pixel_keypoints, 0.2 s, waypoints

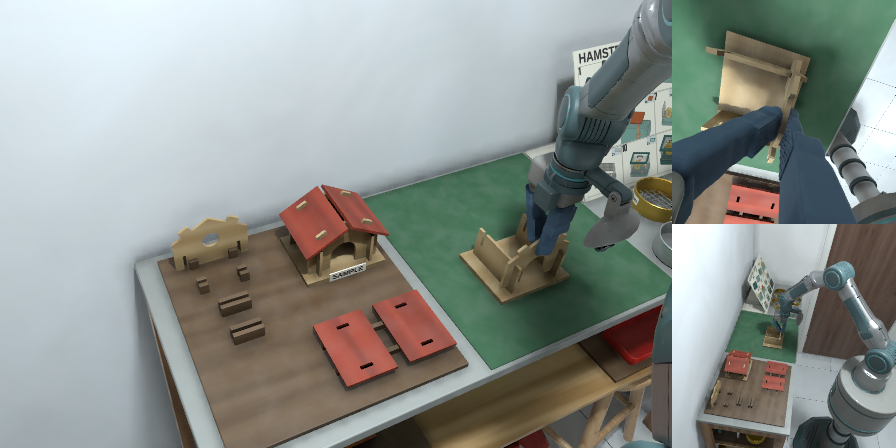R 342 35 1003, -4 74 67, 44 61 -65, 4. Base. Camera 778, 5 -74 -67

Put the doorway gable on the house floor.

R724452506699530504706541507
